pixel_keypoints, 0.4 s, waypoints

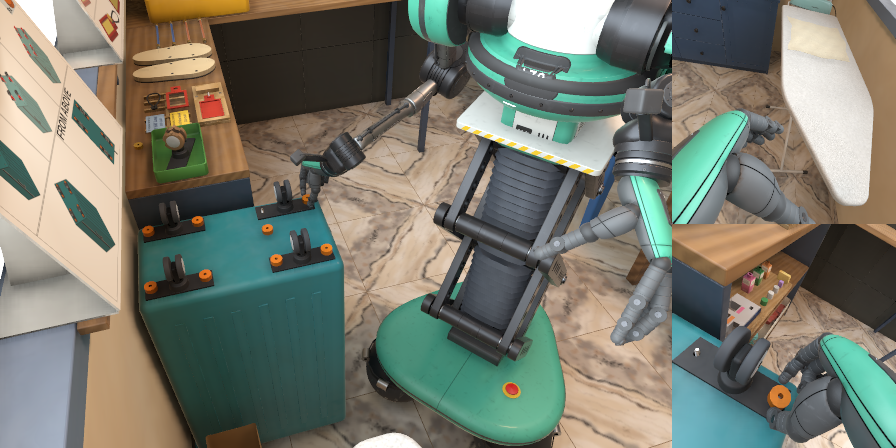R -71 -67 1301, -23 77 60, -36 -64 68, 17, tips 13 23 124, 15 67 125, 7 44 68, -10 41 60, -22 40 54. L 269 73 588, -66 68 32, -51 -71 48, 96, tips 15 12 123, 21 -106 124, 4 -106 125, -13 -107 122, -28 -104 102. Base. Camera 1568, -2 -73 -68

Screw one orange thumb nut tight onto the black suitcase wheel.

R472388511475459506464455493t502505500i500497500m499500506r500499507l501499505 L836486500 B500500500
